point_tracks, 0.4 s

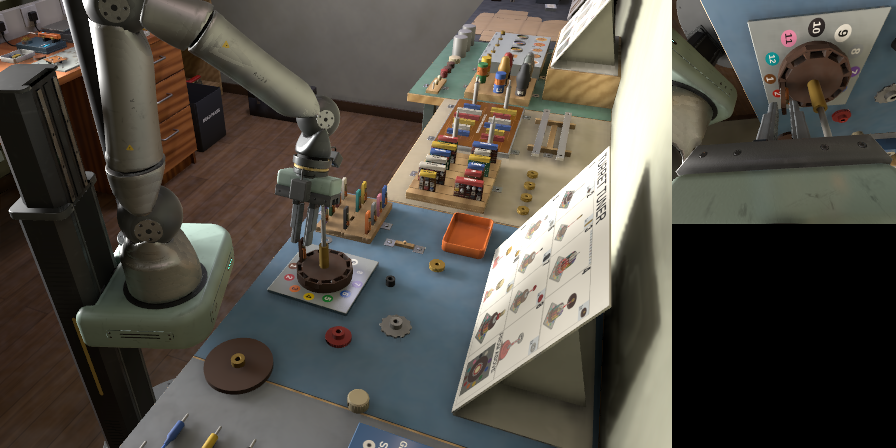R -64 25 1058, -14 96 24, 91 22 -34, 15. Base. Camera 703, -1 -82 -57
0: (309.5, 173.3, 1.029)
1: (292.7, 234.4, 1.064)
2: (309.2, 238.7, 1.052)
base: (0.000, 0.000, 0.000)

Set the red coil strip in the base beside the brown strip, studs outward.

0: (312.0, 162.6, 1.020)
1: (293.7, 223.7, 1.057)
2: (309.7, 228.7, 1.044)
